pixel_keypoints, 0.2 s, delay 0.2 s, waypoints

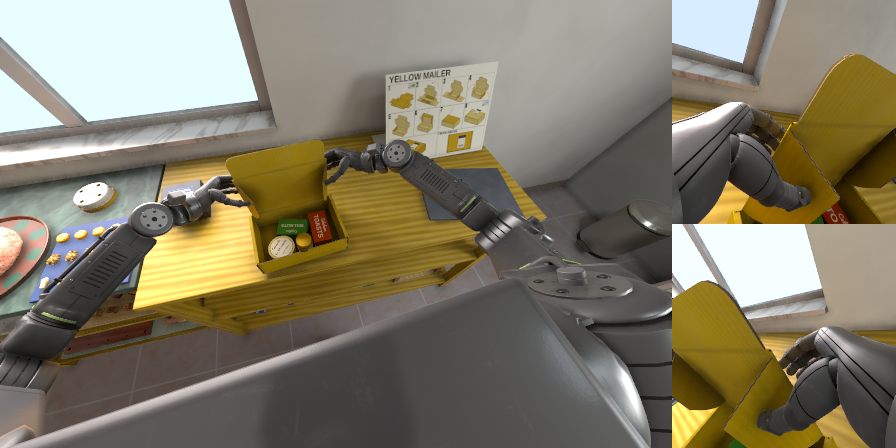R -37 -140 610, -80 58 16, -46 -76 45, 49, tips 11 5 104, 17 66 105, 3 67 105, -10 68 102, -23 70 92. L -231 -81 573, 88 7 47, 20 84 -50, 50, tips 11 -5 104, 18 -67 105, 3 -68 105, -10 -68 102, -23 -69 92. Base. Head -17 58. Camera 632, 0 -53 -85

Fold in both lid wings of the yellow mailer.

R516382502485434504476412498t502500500i500495500m500495500r500495500l500497500 L360437511414462513415435506t502500500i500505500m500505500r500505500l500505500 B500500500 E499499
